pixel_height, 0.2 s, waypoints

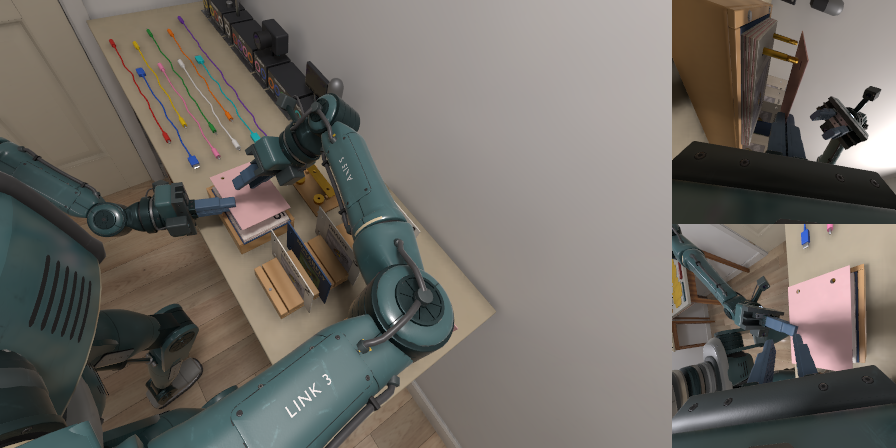R -94 498 382, -66 75 -3, 60 56 57, 26. L -134 571 378, 97 -2 25, -3 -100 4, 0. Base. Camera 665, 12 85 52, 99 -14 0

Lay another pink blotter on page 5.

R274184169504496513500 L228204088500501500499
